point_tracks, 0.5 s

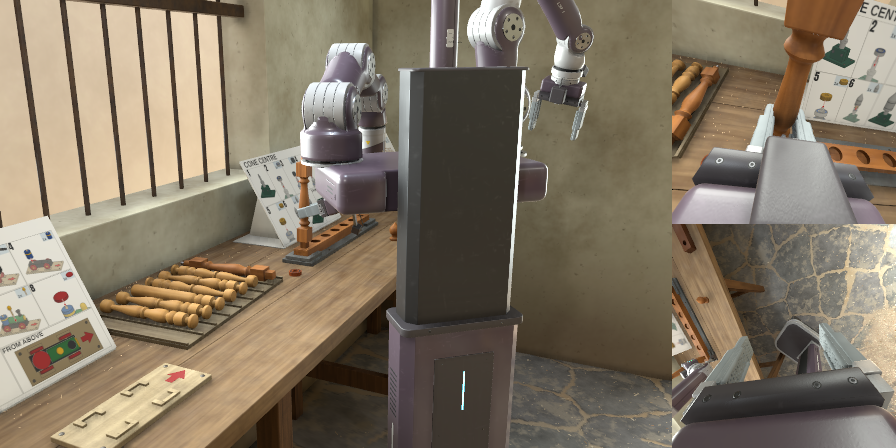R 539 -235 1499, -4 86 50, 83 31 -46, 94. L -86 -36 1728, -84 21 50, 45 -24 86, 28. Base. Camera 1378, -1 -97 -26
0: (563.6, 80.6, 1.439)
1: (529.7, 122.8, 1.525)
2: (575.7, 133.7, 1.473)
10: (340.4, 200.9, 1.668)
11: (309.0, 208.7, 1.749)
12: (300.7, 212.5, 1.707)
base: (0.000, 0.000, 0.000)

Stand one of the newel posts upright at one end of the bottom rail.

0: (563.5, 80.7, 1.439)
1: (529.7, 122.9, 1.525)
2: (575.6, 133.7, 1.473)
10: (340.5, 204.4, 1.671)
11: (306.8, 213.2, 1.739)
12: (303.4, 214.8, 1.722)
